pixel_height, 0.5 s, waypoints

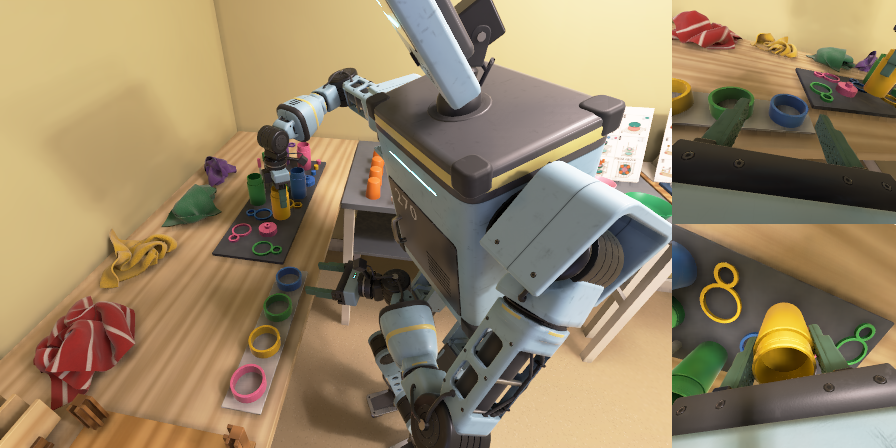R -180 611 918, 0 100 0, 43 -1 -91, 58. L -45 643 598, -93 17 32, 32 0 95, 80. Base. Camera 718, 0 61 79, 100 -1 0

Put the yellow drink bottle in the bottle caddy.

R287207130500500500490 L316277074 B500500500
